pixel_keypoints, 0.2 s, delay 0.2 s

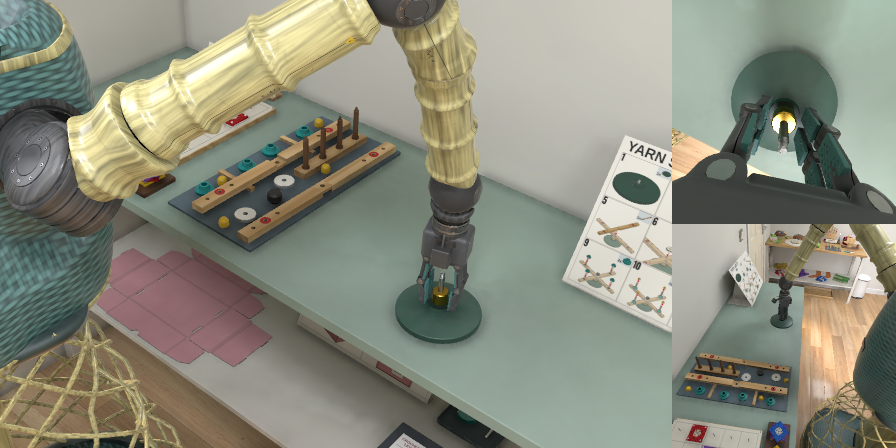R 190 123 1594, -3 80 60, 93 25 -28, 41. Base. Camera 1109, 2 -80 -60

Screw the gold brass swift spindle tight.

R609522500586597496619601505 B500500500
